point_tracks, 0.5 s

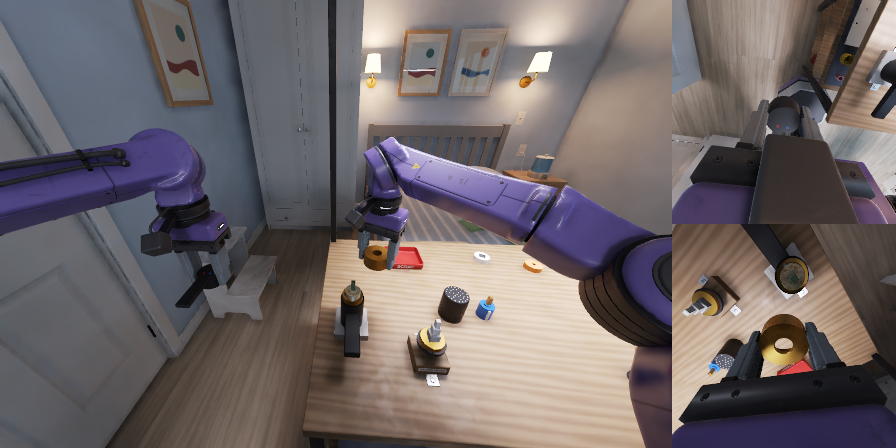R 92 75 506, 0 87 49, -84 -27 47, 56. L -235 96 420, 0 87 50, 100 3 -5, 41. Base. Camera 502, 0 -87 -50
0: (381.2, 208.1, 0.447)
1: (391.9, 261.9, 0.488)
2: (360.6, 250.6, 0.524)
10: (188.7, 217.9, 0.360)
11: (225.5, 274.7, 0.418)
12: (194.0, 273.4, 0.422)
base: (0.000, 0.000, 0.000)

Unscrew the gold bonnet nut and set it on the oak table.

0: (399.0, 230.2, 0.518)
1: (398.3, 278.9, 0.549)
2: (386.9, 262.0, 0.605)
10: (188.5, 217.6, 0.360)
11: (222.7, 274.4, 0.419)
12: (196.4, 273.3, 0.421)
